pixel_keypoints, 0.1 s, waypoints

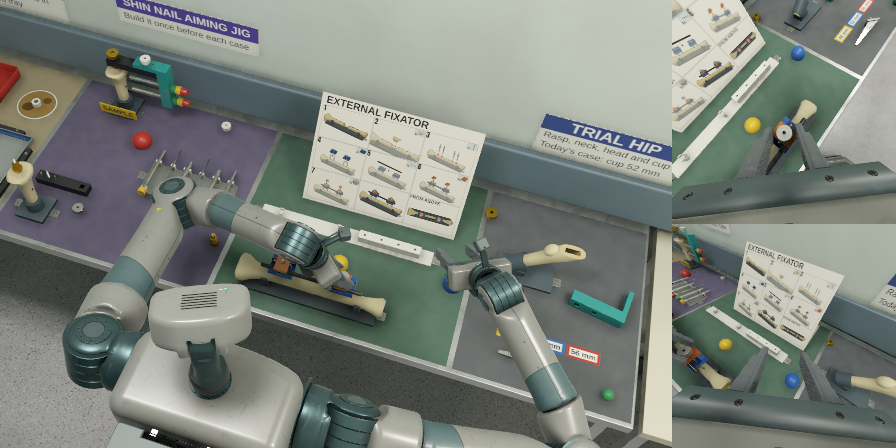R 267 64 1667, -19 -28 94, 98 -13 16, 58. L 16 121 1717, 36 32 88, 46 75 -47, 42. Base. Camera 1635, 6 -55 -83

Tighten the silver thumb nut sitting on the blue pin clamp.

R636567500600544500633537500 L497545499512591500499559500 B500500500
